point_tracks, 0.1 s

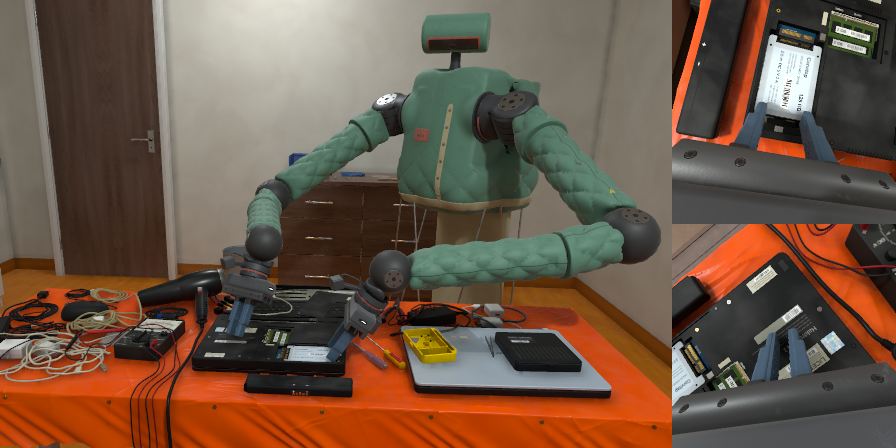R -224 237 1084, -26 93 -27, -89 -12 44, 13. L -5 264 1024, -56 80 21, 3 -23 97, 42. Camera 530, 2 -97 -23
0: (251.4, 277.9, 1.116)
1: (240.7, 331.0, 1.076)
2: (228.9, 327.8, 1.091)
10: (365.2, 304.2, 1.000)
11: (333.4, 341.2, 1.055)
12: (332.2, 355.2, 0.994)

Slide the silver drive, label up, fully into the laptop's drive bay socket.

0: (251.0, 281.6, 1.117)
1: (240.2, 334.8, 1.077)
2: (228.4, 331.5, 1.091)
10: (364.5, 307.1, 1.001)
11: (332.7, 343.9, 1.056)
12: (331.5, 358.0, 0.996)
